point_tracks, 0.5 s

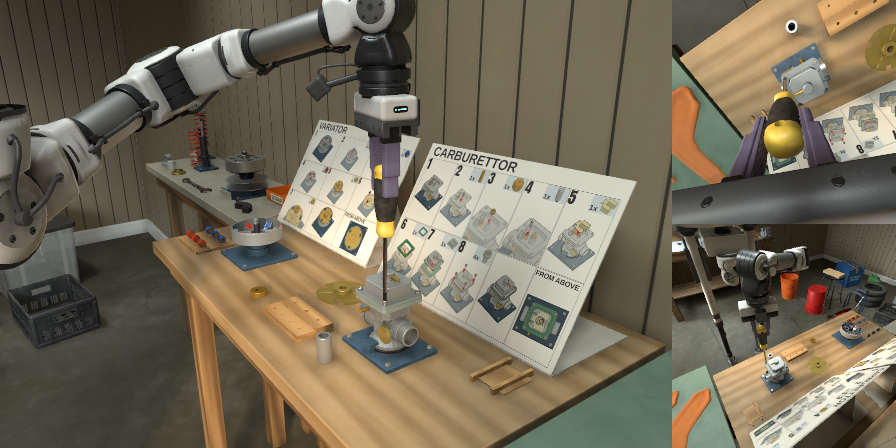R 66 -53 734, 4 95 32, -28 -30 91, 31. Base. Camera 462, -3 -95 -32
0: (382.8, 93.2, 0.695)
1: (390.7, 188.2, 0.710)
2: (377.0, 179.5, 0.757)
base: (0.000, 0.000, 0.000)

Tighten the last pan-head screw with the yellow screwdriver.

0: (382.4, 89.0, 0.693)
1: (387.4, 183.7, 0.712)
2: (379.8, 176.4, 0.751)
